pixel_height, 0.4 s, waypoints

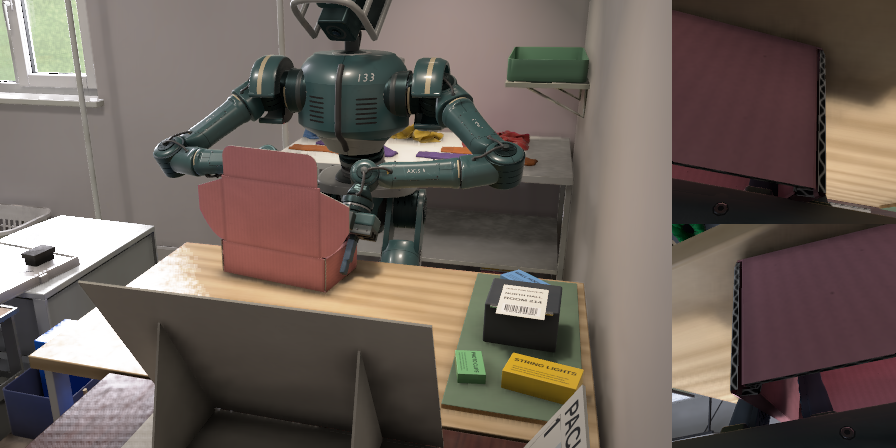R -212 551 1400, -26 78 -57, 91 0 -41, 21. L 0 564 1300, -27 80 -54, 90 1 -43, 9. Base. Camera 594, -1 34 94, 100 2 0

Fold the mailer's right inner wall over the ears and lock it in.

R238244044502502503497 L343269027498499498491 B500500500
